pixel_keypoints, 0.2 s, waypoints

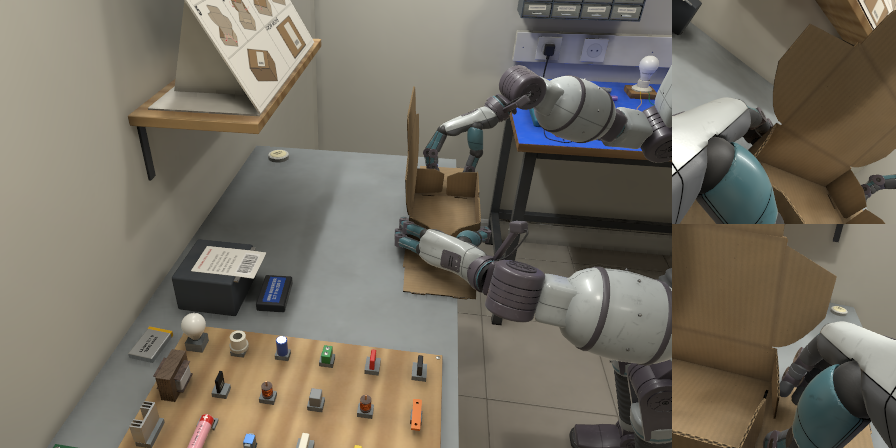R 270 -121 1304, -18 96 19, -96 -22 16, 42, tips 22 27 154, 29 89 154, 6 90 154. L 220 9 1125, 18 -32 93, 98 8 -16, 119, tips 21 20 147, 29 -140 146, 6 -139 149. Base. Camera 1467, -1 -84 -55

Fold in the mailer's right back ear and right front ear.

R624355495621434494599427490t501511498i501494499m500497499 L606535503641508502572499503t499484504i501511504m500509502
